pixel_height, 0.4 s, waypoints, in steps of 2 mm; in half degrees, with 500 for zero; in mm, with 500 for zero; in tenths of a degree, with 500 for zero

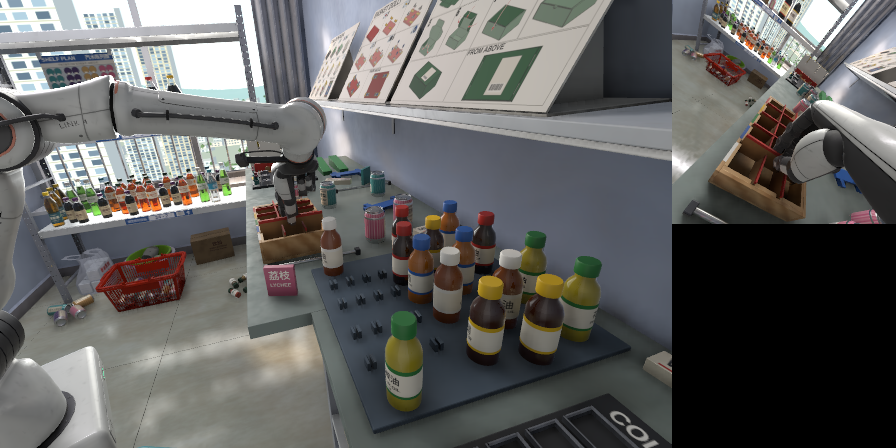R -140 291 766, -5 99 15, -28 -16 95, 0, tips 21 55 176, 33 74 178, 8 74 177, -14 61 79, -31 60 72. Base. Camera 1219, -3 39 92, 100 8 0

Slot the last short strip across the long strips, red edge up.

R290219459500500500500t502524491i497488495m500490494r500500500l501500500
